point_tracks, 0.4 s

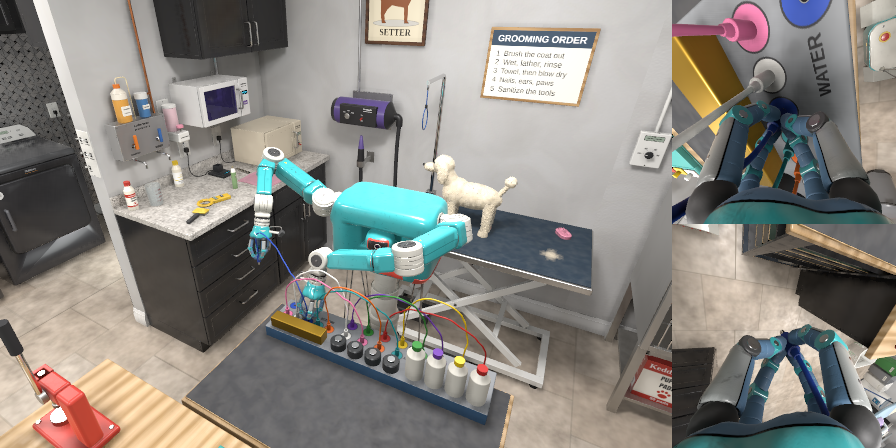R -305 130 1577, -10 99 13, -88 -3 -48, 4, tips 0 -5 122, 15 0 122, 0 12 122, -5 0 122. L -92 317 1381, -21 94 26, 4 -26 97, 4, tips 0 4 121, 14 0 121, 0 -13 121, -5 0 121. Base. Camera 1923, -1 -88 -48
0: (260.6, 225.9, 1.561)
1: (261.2, 255.6, 1.583)
2: (255.3, 255.6, 1.571)
3: (0.000, -0.005, 0.122)
4: (0.015, 0.000, 0.122)
5: (0.000, 0.012, 0.122)
6: (-0.005, 0.000, 0.122)
10: (315.1, 282.8, 1.350)
11: (308.9, 312.3, 1.392)
12: (308.2, 315.6, 1.370)
13: (0.000, 0.004, 0.121)
14: (0.014, 0.000, 0.121)
15: (0.000, -0.013, 0.121)
16: (-0.005, 0.000, 0.121)
base: (0.000, 0.000, 0.000)

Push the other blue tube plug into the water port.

0: (260.5, 225.9, 1.561)
1: (260.7, 255.6, 1.582)
2: (255.8, 255.7, 1.572)
3: (0.000, 0.024, 0.094)
4: (-0.027, 0.000, 0.081)
5: (0.000, -0.027, 0.081)
6: (0.033, 0.000, 0.077)
10: (314.4, 287.2, 1.358)
11: (309.1, 316.7, 1.400)
12: (308.5, 319.6, 1.381)
13: (0.000, -0.024, 0.094)
14: (-0.025, 0.000, 0.083)
15: (0.000, 0.026, 0.082)
16: (0.033, 0.000, 0.077)
